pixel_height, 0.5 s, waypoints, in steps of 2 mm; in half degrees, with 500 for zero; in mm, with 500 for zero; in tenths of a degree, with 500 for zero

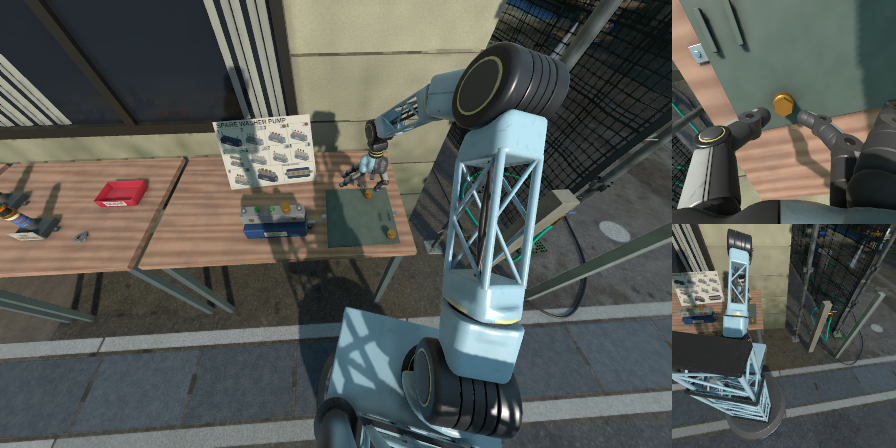R 153 733 722, 0 100 -1, -97 0 22, 36, tips 0 -30 176, 30 124 157, 0 29 178, -30 125 157. Base. Camera 1626, 0 82 57, 100 0 0

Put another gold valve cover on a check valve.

R368189436500500500498t500502500i500500500m500498500r500500501 B500500500
